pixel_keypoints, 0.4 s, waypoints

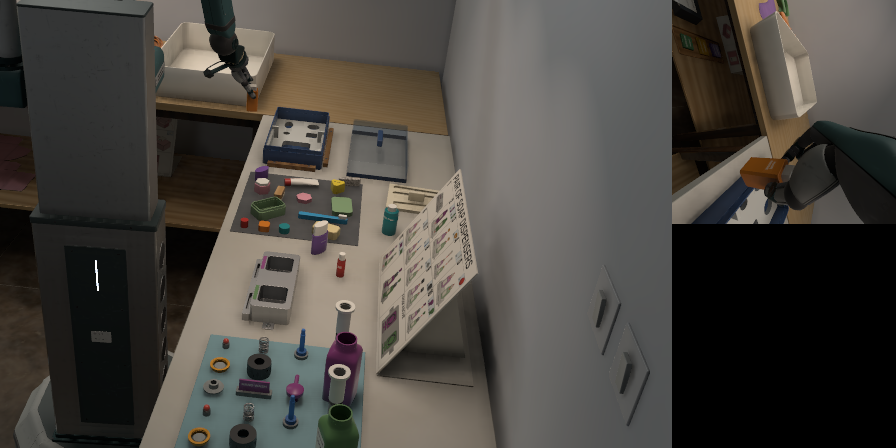R -251 -395 2337, 42 74 53, -17 -51 85, 15, tips 16 26 124, 15 68 125, 6 45 63. Base. Camera 1026, 10 -86 -51

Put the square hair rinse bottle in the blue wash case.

R437259512455312511455308506t501513497i502488497m500500501 B500500500
